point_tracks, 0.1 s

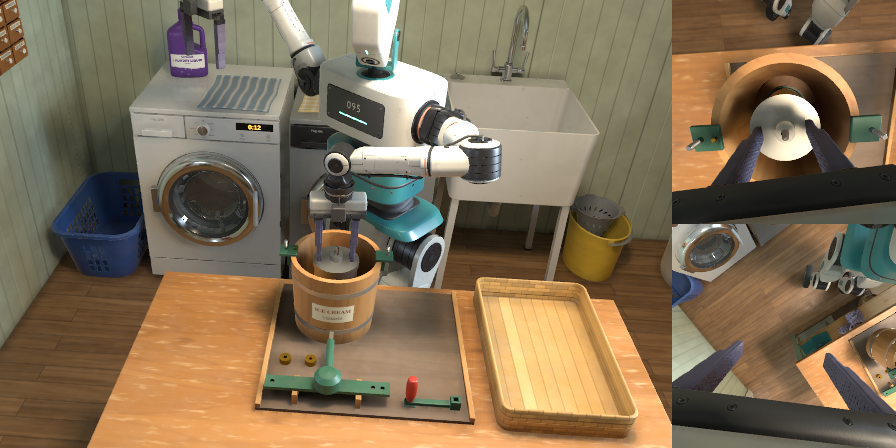R -354 -451 1782, -4 84 55, 71 41 -57, 128. L -1 75 1588, -4 84 54, 100 2 5, 68. Base. Camera 1139, 4 -84 -55
0: (200.7, 11.1, 1.716)
1: (187.9, 49.1, 1.824)
2: (220.8, 63.4, 1.739)
10: (336.7, 211.7, 1.523)
11: (352.7, 254.2, 1.590)
12: (316.4, 253.7, 1.586)
base: (0.000, 0.000, 0.000)

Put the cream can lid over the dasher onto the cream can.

0: (200.8, 11.2, 1.716)
1: (187.9, 49.2, 1.824)
2: (220.8, 63.5, 1.739)
10: (337.2, 211.4, 1.515)
11: (356.4, 254.2, 1.582)
12: (313.9, 253.6, 1.578)
base: (0.000, 0.000, 0.001)
